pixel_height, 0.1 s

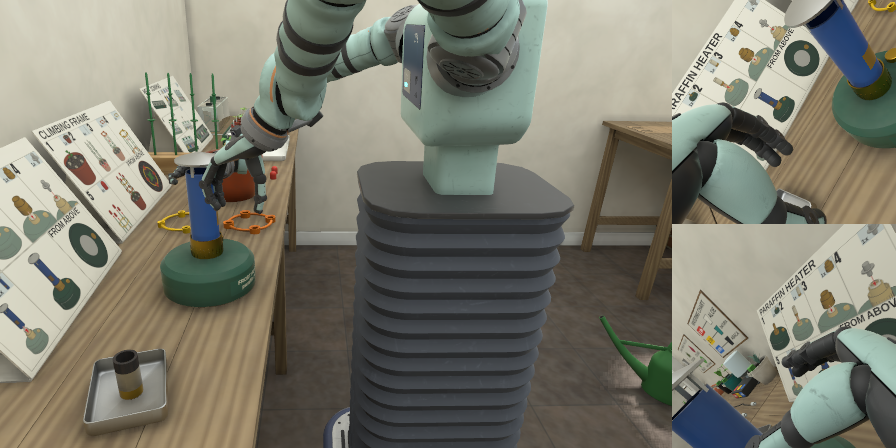R -274 297 936, 31 -1 -95, -95 0 -31, 81, tips 13 -9 104, 18 86 105, 4 87 105. L -140 253 664, 0 100 1, 96 0 -29, 49, tips 13 -8 105, 18 -70 105, 3 -70 105. Base. Camera 495, 1 39 92, 100 -2 0

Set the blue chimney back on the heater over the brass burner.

R198172198500500500500t500500500i500502500m500500500 L237202242500500500501t499500500i500500500m500500500 B500500500
